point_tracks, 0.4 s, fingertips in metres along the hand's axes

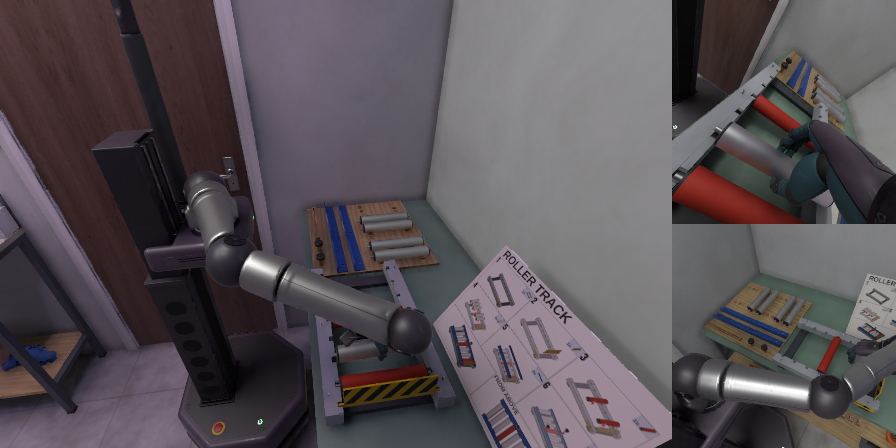R 99 288 753, 1 82 58, -12 -57 81, 31, tips 14 22 124, 24 68 125, 6 68 125, -10 43 56, -22 41 51. Base. Camera 745, -3 -84 -55
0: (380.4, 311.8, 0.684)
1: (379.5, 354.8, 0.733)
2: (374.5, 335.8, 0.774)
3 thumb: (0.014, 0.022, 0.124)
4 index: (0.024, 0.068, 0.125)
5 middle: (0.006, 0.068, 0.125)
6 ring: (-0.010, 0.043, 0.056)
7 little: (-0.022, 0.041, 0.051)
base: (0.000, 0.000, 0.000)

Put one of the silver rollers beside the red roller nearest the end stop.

0: (380.6, 311.8, 0.686)
1: (378.9, 352.0, 0.740)
2: (375.4, 338.6, 0.769)
3 thumb: (0.020, 0.066, 0.105)
4 index: (0.021, 0.045, 0.117)
5 middle: (0.005, 0.047, 0.115)
6 ring: (-0.010, 0.044, 0.056)
7 little: (-0.021, 0.042, 0.052)
